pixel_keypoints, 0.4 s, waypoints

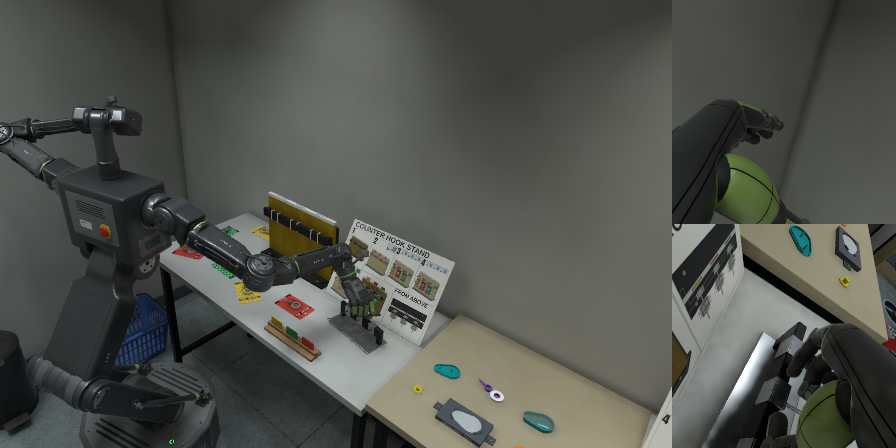R 82 306 1555, -5 88 48, 64 39 -66, 22, tips 16 21 106, 17 72 107, 6 44 74, -10 40 66, -21 39 60. L -805 -414 1849, 54 16 83, 54 69 -48, 96, tips 15 12 123, 21 -106 124, 4 -106 125, -13 -107 122, -28 -104 102. Base. Camera 1829, 5 -88 -47

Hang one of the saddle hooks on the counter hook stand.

R526595503518631505528644501t500499500i500500500m500500500l500500500 L271328500 B500500500
